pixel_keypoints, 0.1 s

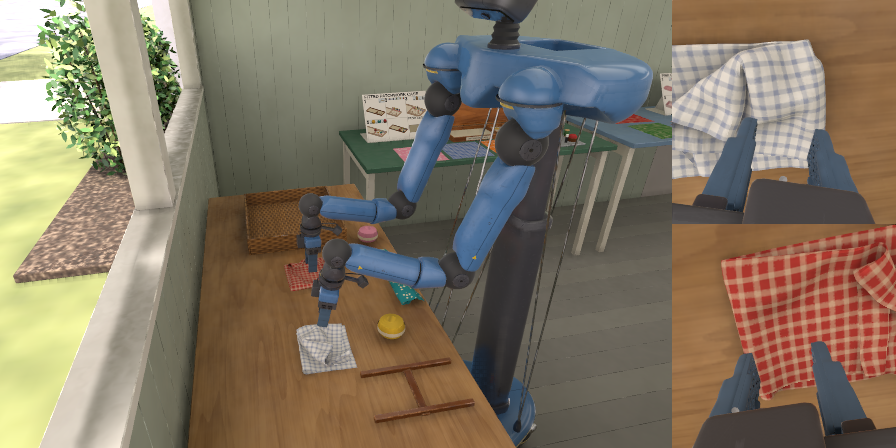R -84 136 1554, -2 87 49, -24 -48 85, 43. L -35 258 1290, -17 82 54, 4 -54 84, 42. Base. Camera 929, -2 -88 -48

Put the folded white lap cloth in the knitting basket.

R473519494476572495473556495 L488585521485625516486646515 B500500500
